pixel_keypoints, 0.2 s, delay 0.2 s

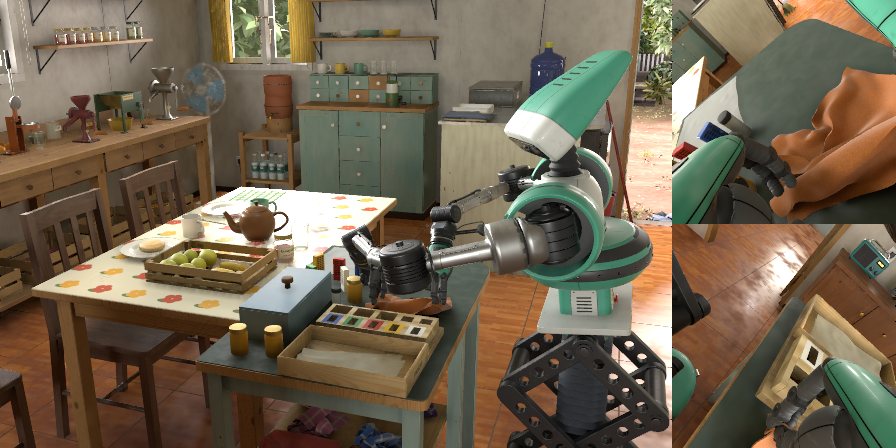R 271 193 1811, 1 95 30, -34 29 -89, 0, tips 11 44 122, 23 50 126, 6 60 123, -10 43 56, -22 42 51. L 110 195 1885, 3 96 29, -36 28 -89, 28, tips 15 -25 125, 24 -68 126, 6 -69 125, -10 -40 66, -22 -39 59. Base. Camera 1594, -2 -96 -29

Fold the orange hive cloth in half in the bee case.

R605540496604604496602608496t506516492i497486494m500496498r500500500l500500500 L540542498537611494544598502t500510500i500490500m500491500r500500500l500500499 B500500500
